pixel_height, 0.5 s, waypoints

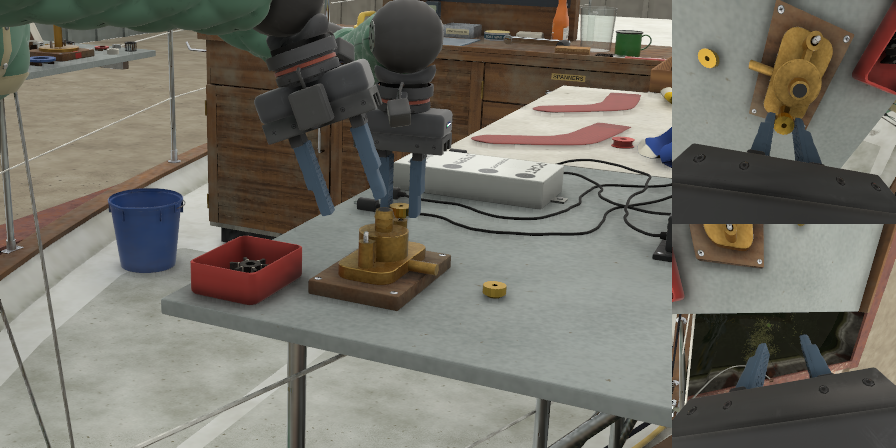R 19 261 953, 35 93 -12, 92 -36 -16, 44. L 85 341 1197, 0 100 1, -94 0 35, 25. Camera 424, 0 29 96, 100 -2 0

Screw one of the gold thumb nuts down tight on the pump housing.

R350193163 L399205082499567501475
